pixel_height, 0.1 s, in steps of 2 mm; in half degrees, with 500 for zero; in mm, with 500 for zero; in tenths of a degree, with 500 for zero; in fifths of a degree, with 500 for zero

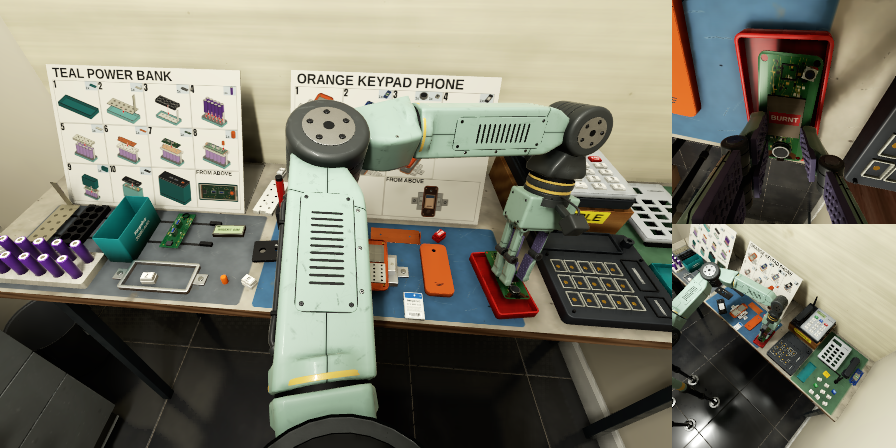R 314 468 350, -9 94 -32, 99 12 7, 28. Base. Head 4 45. Camera 1320, 0 71 70, 100 0 0

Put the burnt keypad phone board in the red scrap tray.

R513270425500500500497 B500500500 E499500
